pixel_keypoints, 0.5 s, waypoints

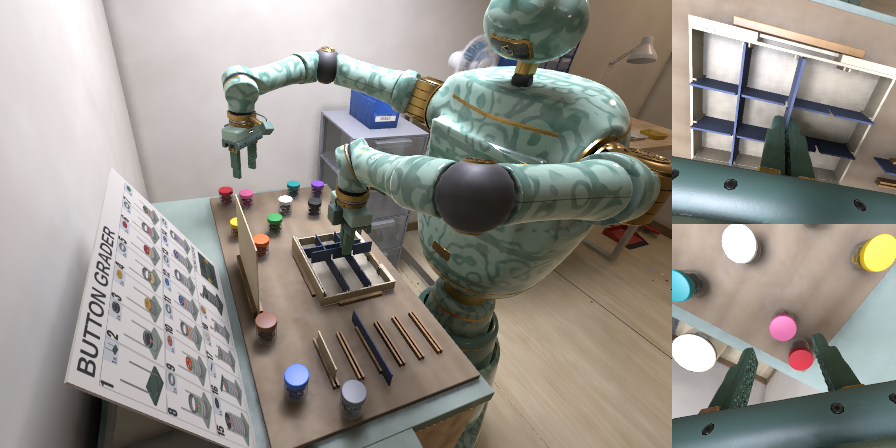R -242 -147 949, -9 83 55, -37 48 -79, 58. L 22 53 800, -9 83 55, 39 54 -75, 2. Base. Camera 552, 9 -83 -55

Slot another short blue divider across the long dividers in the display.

R406350501417409501400424501 L513476513510548509505538515 B500500500
